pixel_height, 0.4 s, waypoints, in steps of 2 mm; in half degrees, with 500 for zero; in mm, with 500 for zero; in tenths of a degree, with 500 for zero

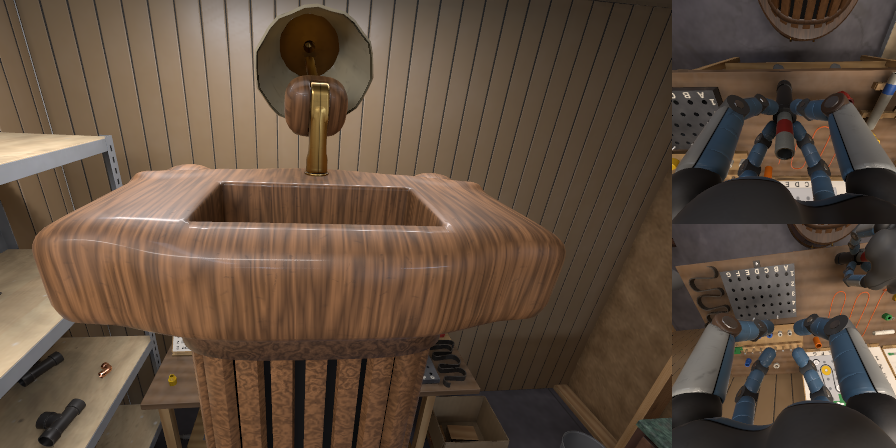R 271 768 1050, 0 100 0, -70 0 71, 46, tips 0 -33 179, 32 0 179, 0 32 179, -32 0 179. L 70 989 936, 0 100 0, -65 0 -76, 30, tips 0 26 178, 25 0 178, 0 -24 178, -25 0 178. Base. Camera 1127, 2 39 92, 100 -5 0

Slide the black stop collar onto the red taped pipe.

R392300180501500499501t500499500i500500500m500500500r500500500 L339363063500500500483t500473484i463500475m500536476r537501476
